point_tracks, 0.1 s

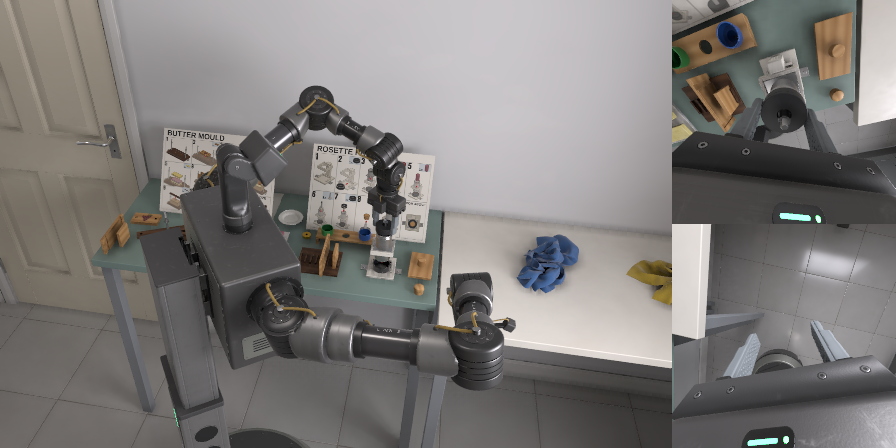R 361 348 1540, 29 71 65, 26 59 -76, 72. L 151 6 1923, -1 79 61, 77 40 -50, 57. Base. Camera 1368, 1 -79 -61
0: (473.4, 334.5, 1.462)
1: (472.4, 349.3, 1.575)
2: (488.6, 377.5, 1.505)
10: (386.2, 193.4, 1.850)
11: (393.8, 230.1, 1.904)
12: (373.8, 220.1, 1.943)
base: (0.000, 0.000, 0.000)

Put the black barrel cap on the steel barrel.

0: (473.5, 334.5, 1.463)
1: (472.4, 349.2, 1.575)
2: (488.6, 377.5, 1.505)
10: (385.8, 197.2, 1.859)
11: (392.2, 232.9, 1.916)
12: (374.8, 224.2, 1.949)
